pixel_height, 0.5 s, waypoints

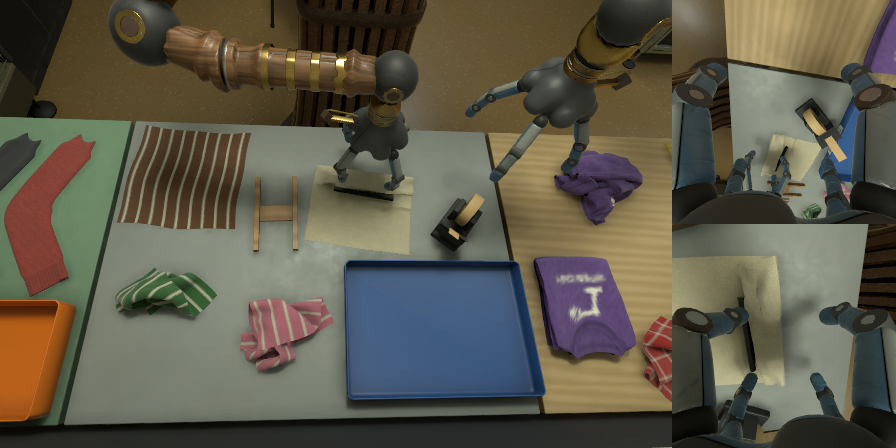R 131 740 467, 1 100 5, 81 -3 59, 135, tips 0 -78 179, 77 0 179, 0 77 179, -78 0 179. L 420 591 442, 0 100 0, 82 0 -57, 195, tips 0 110 179, 110 0 179, 0 -110 179, -110 0 179. Base. Camera 800, 6 93 37, 100 -7 0

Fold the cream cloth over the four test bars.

R368165084494542502501t500500500i500500500m500500500r500500500 L518136209t500500500i500500500m500500500r500500499 B500500500
